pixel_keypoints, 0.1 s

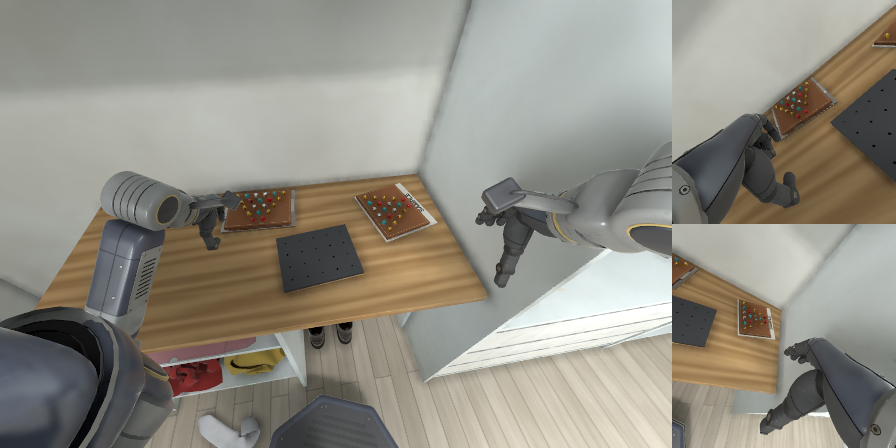R 247 35 398, 0 66 75, 18 -74 65, 96, tips 15 -12 123, 21 106 124, 4 106 125, -13 107 122, -28 104 102. L -263 19 576, 0 66 75, 13 74 -65, 32, tips 15 -14 108, 16 -79 109, 7 -43 74, -10 -40 66, -22 -39 60. Base. Camera 619, 0 -66 -75

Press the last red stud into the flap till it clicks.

done
